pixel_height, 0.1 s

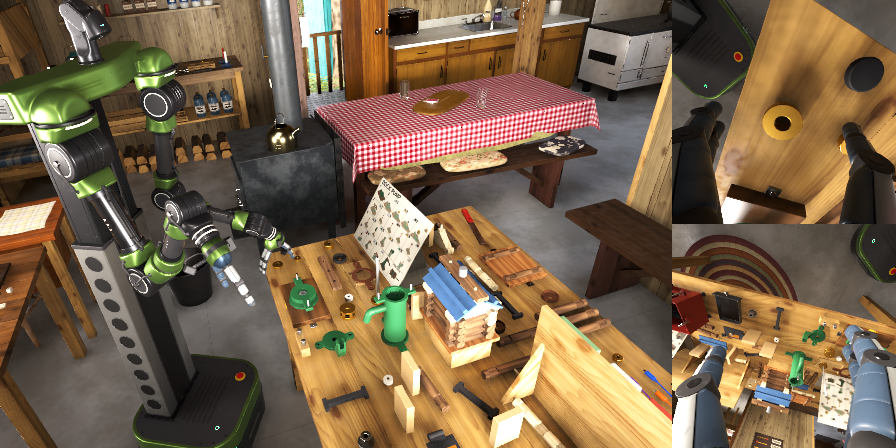R -291 743 893, 29 96 -5, -55 21 81, 126, tips 0 -75 146, 12 74 147, -12 74 147. L -320 1171 1564, -1 100 0, 78 1 62, 126, tips 0 75 145, 12 -74 147, -12 -74 146. Base. Camera 1190, -4 54 84, 100 7 0

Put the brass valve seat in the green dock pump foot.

R238288447t500500500i500500500m500500500 L277262019t500495500i500504500m500505500 B500500500
